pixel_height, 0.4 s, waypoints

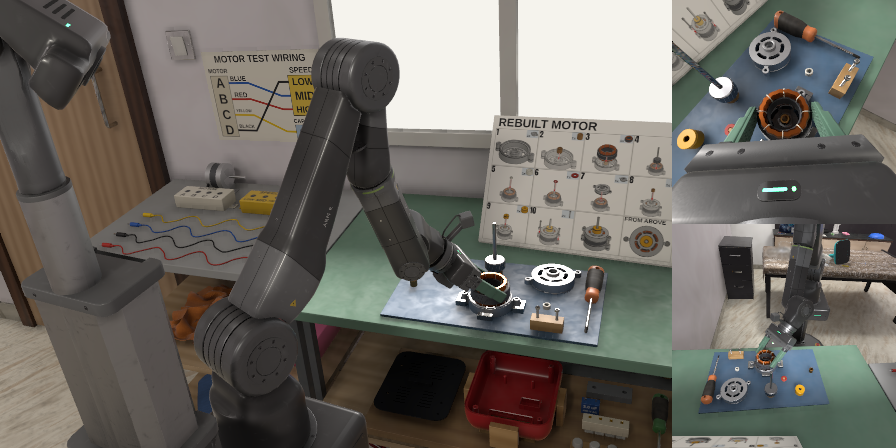R 212 757 1142, 71 69 17, 23 0 -97, 77. Base. Camera 813, -6 45 89, 99 13 0

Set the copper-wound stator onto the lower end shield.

R488286049500500500490 B500500500
